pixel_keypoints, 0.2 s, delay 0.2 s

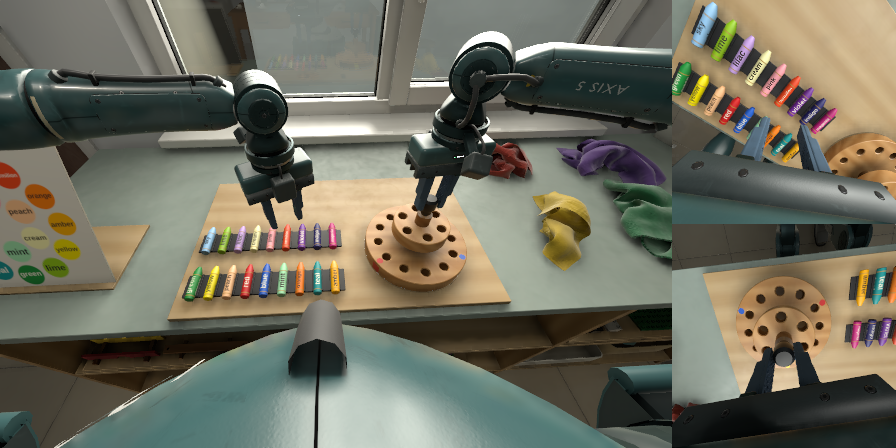R 167 -41 447, 0 67 75, -98 13 -12, 27. L -95 -14 472, 1 66 75, 88 -36 31, 39. Base. Head -3 49. Camera 466, 0 -66 -75

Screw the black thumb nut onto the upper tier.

R617374504601473479583459528 L437407501 B500500500
